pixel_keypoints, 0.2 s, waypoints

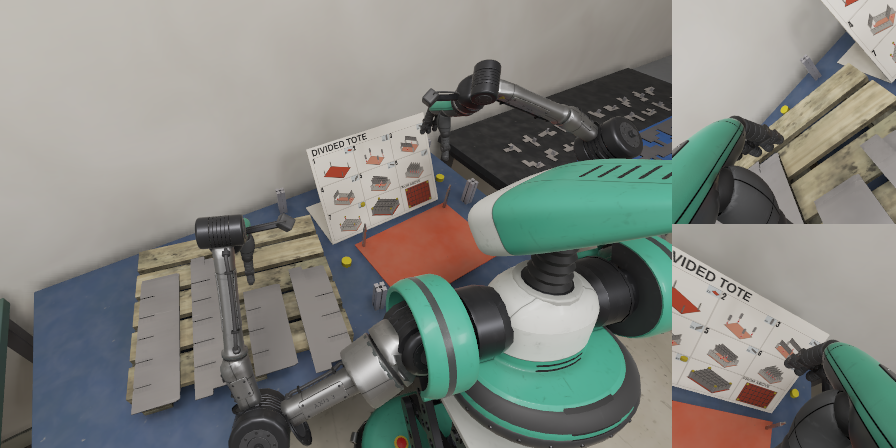R 245 -203 894, 1 69 72, -25 -70 67, 96, tips 15 -12 123, 21 106 124, 4 106 125, -13 107 122, -28 104 102. L -188 71 771, 1 69 72, 25 70 -67, 96, tips 15 12 123, 21 -106 124, 4 -106 125, -13 -107 122, -28 -104 102. Base. Camera 858, -1 -69 -72

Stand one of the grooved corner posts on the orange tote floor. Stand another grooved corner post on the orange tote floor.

R607307499 L400489500414580499409518500
